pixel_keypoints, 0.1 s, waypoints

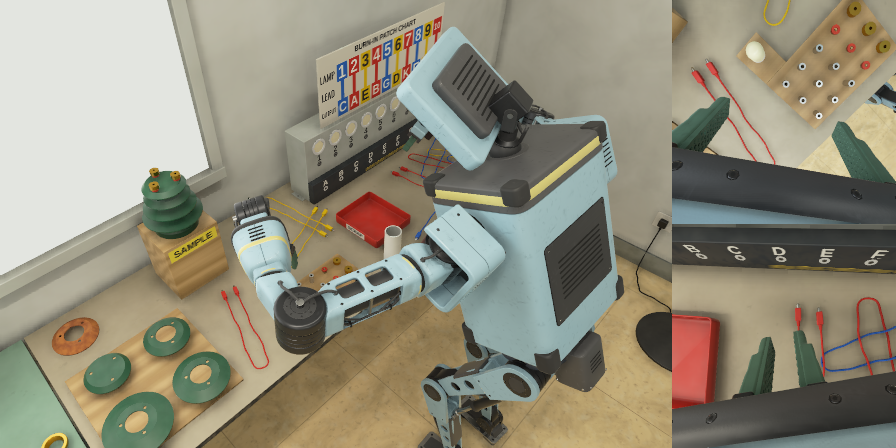R 249 -270 1752, -37 51 77, 49 -60 63, 22. L -164 93 1314, 10 56 82, 96 15 -22, 110. Base. Camera 1163, -3 -73 -68

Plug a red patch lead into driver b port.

R585356517565392518571383517 L426515500460558500413546500 B500500500
